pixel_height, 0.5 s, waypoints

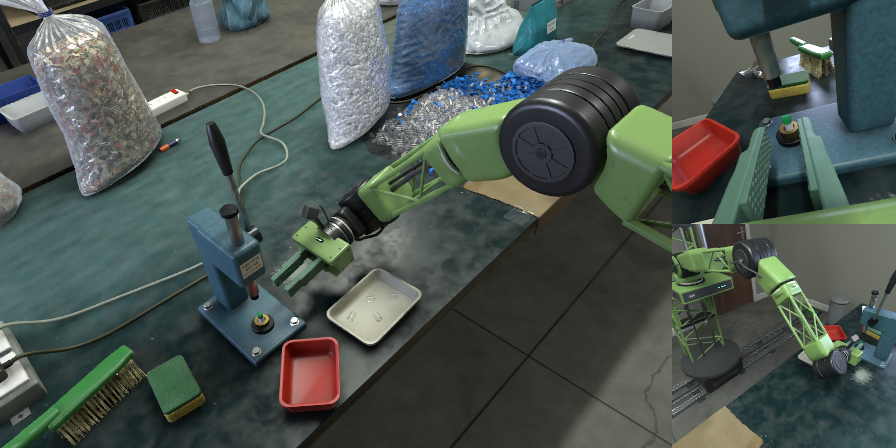R -167 680 627, -70 18 -69, -70 1 71, 27. Base. Camera 753, -6 65 76, 100 10 0

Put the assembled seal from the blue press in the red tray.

R270302058501500500500 B500500500
